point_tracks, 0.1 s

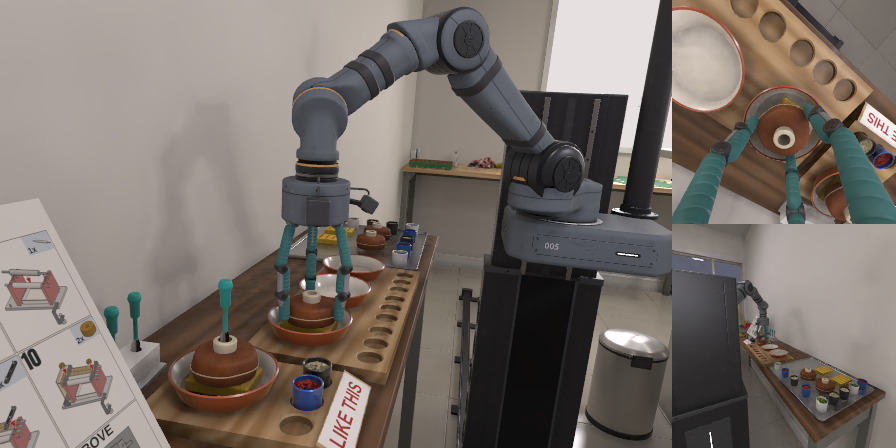R -39 128 780, -5 97 22, 91 14 -40, 79. Base. Camera 359, 5 -97 -22
0: (313.4, 230.1, 0.753)
1: (282.7, 298.8, 0.799)
2: (339.1, 311.7, 0.760)
base: (0.000, 0.000, 0.000)

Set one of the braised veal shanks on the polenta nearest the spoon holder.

0: (313.5, 229.9, 0.753)
1: (279.4, 297.8, 0.802)
2: (342.9, 312.4, 0.757)
